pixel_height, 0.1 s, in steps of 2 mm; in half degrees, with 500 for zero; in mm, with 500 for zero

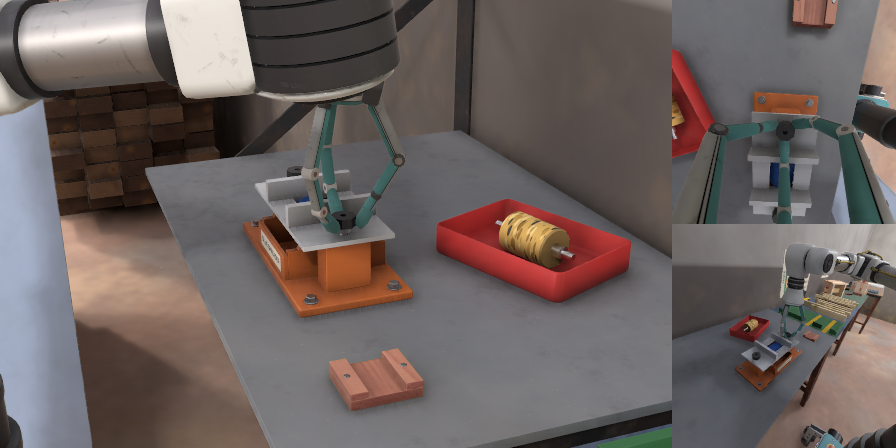R 3 403 991, 0 100 0, -99 0 14, 23, tips 0 -17 198, 17 10 199, -14 9 199. Camera 1297, -1 38 92, 100 2 0

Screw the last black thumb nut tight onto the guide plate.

R345219447500580500485t501512497i478489491m521491492
